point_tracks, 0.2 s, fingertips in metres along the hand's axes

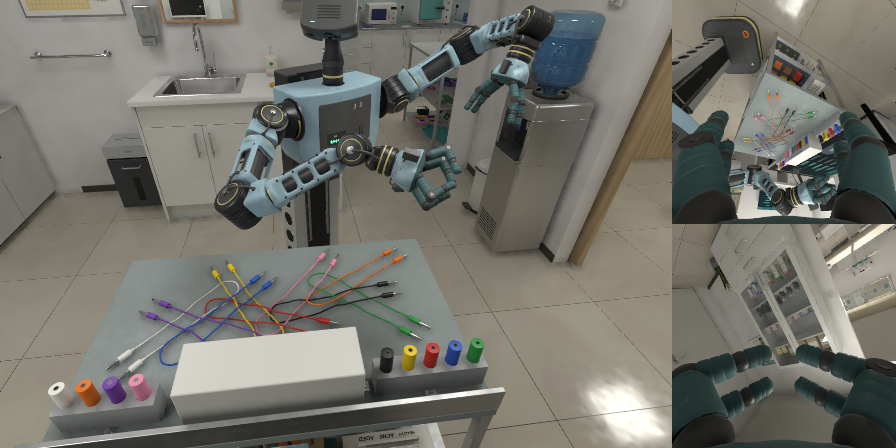R 242 -75 735, 92 35 -16, 38 -83 40, 20, tips 19 -18 109, 19 18 109, -19 18 109, -19 -18 109. L 412 -292 988, -33 88 33, 57 47 -67, 112, tips 19 66 131, 19 -66 131, -19 -66 131, -19 66 131. Base. Camera 734, -1 -82 -57
0: (400.2, 164.7, 0.754)
1: (456.0, 192.6, 0.727)
2: (461.1, 176.6, 0.743)
3 thumb: (0.019, -0.018, 0.109)
4 index: (0.019, 0.018, 0.109)
5 middle: (-0.019, 0.018, 0.109)
6 ring: (-0.019, -0.018, 0.109)
10: (513.6, 65.6, 0.948)
11: (513.8, 119.2, 0.944)
12: (471.0, 105.8, 1.032)
13 thumb: (0.019, 0.066, 0.131)
14 index: (0.019, -0.066, 0.131)
15 middle: (-0.019, -0.066, 0.131)
16 ring: (-0.019, 0.066, 0.131)
base: (0.000, 0.000, 0.000)

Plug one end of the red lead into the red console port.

0: (366.5, 187.4, 0.754)
1: (405.0, 234.1, 0.755)
2: (413.3, 221.0, 0.777)
10: (513.3, 65.4, 0.948)
11: (513.5, 119.1, 0.943)
12: (470.8, 105.7, 1.032)
